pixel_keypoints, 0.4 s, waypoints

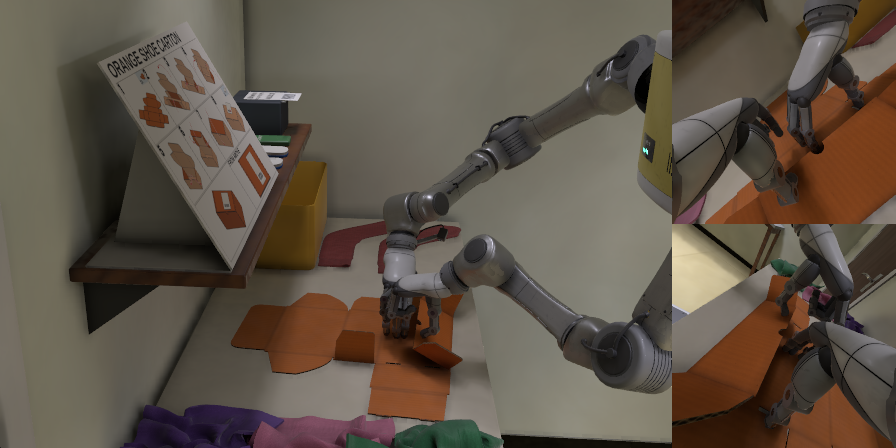R 141 202 1703, -3 94 33, -16 32 -93, 100, tips 9 -7 134, 25 108 135, 9 111 135, -11 109 131. L 136 202 1599, -23 88 42, 92 34 -21, 42, tips 12 -9 126, 16 -88 128, 7 -47 80, -10 -44 71. Base. Camera 803, 1 -94 -35

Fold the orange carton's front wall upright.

R567576503567634503562672507t501506501i500500500m497506501r500500500 L597547480595636480563615481t499502501r500500500 B500500500
